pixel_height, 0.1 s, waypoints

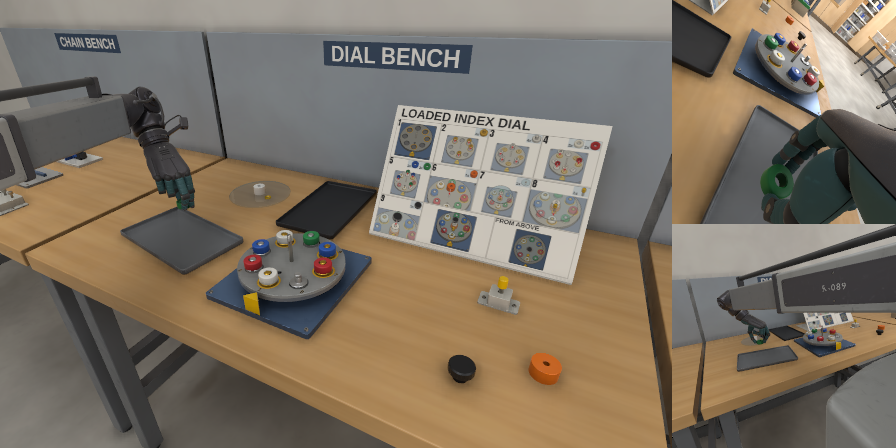R -366 413 852, 0 100 0, 64 1 -77, 29, tips 15 24 122, 23 68 123, 6 69 122, -8 29 67, -17 31 59. Base. Camera 494, -1 50 87, 100 3 0

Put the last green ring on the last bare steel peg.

R194204088500500500485t500506499i499496499m500499500r500500499l501500502 B500500500
